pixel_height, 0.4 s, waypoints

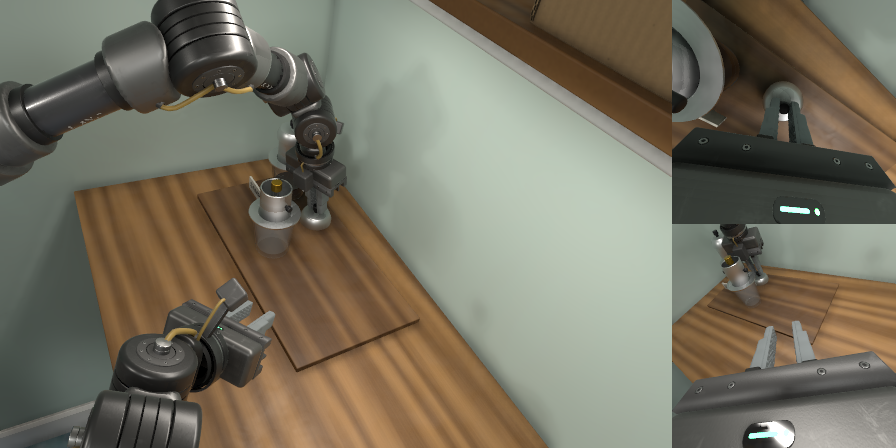R -35 551 440, 39 46 80, 90 0 -43, 24. L 47 652 809, 13 98 15, 77 0 -64, 14. Camera 710, 8 65 75, 99 -13 0

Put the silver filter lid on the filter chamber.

R254315160 L311149192500527500492
